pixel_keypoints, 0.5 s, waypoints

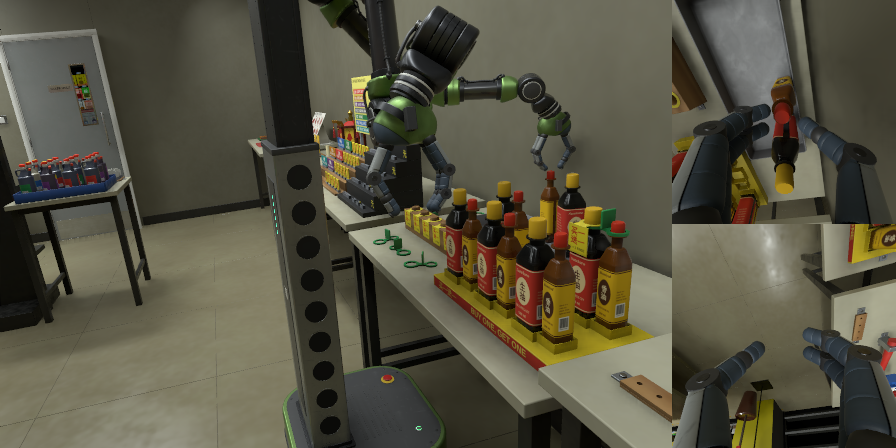R 113 -30 677, 13 99 8, 99 -13 6, 42, tips 0 -30 145, 12 29 147, -12 29 146. L 639 -176 1378, 8 95 29, 99 -6 -8, 31, tips 0 25 145, 12 -23 147, -12 -24 147. Base. Camera 536, -10 -95 -29

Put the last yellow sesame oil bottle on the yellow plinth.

R567345500554472500598464500t500501500i500500500m500500500 L715360505719420505707422504t500492501i500509500m500509500 B500500500
